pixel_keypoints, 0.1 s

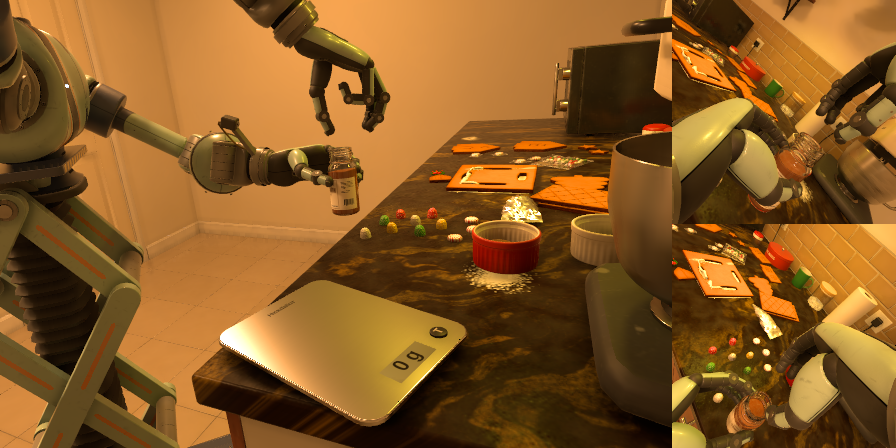R 19 -146 656, 10 94 33, 98 -15 13, 42, tips 15 18 124, 24 75 125, 6 76 125, -10 40 66. L 9 -75 691, 60 40 -70, -80 32 -50, 35, tips 15 -19 124, 21 -70 125, 4 -69 125, -12 -65 121. Camera 281, -9 -94 -33

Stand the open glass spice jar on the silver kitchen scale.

R492223515481356513519349512t500500500i500500500m500500500r500500500 L463392500494431506515421495t501457483i500524492m501516493r500506498
